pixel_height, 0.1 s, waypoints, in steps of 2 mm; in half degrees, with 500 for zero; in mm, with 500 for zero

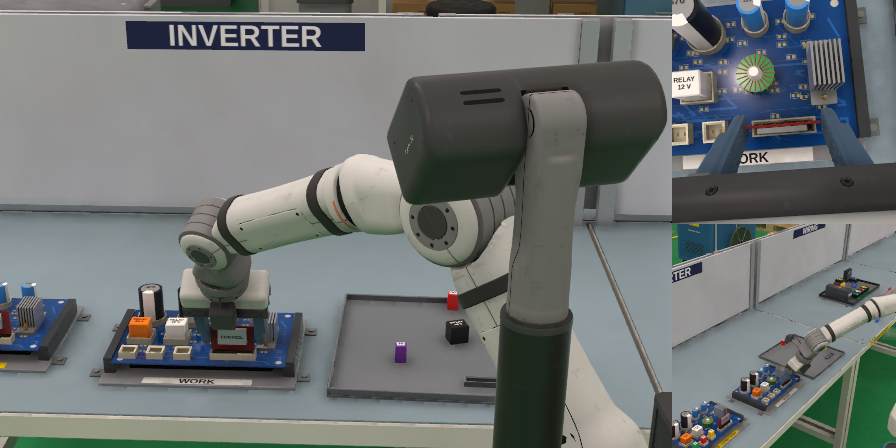R -142 714 1334, 2 87 49, 100 0 -5, 64. Camera 1578, 0 38 92, 100 0 0

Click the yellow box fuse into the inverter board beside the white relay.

R231317449499500500500
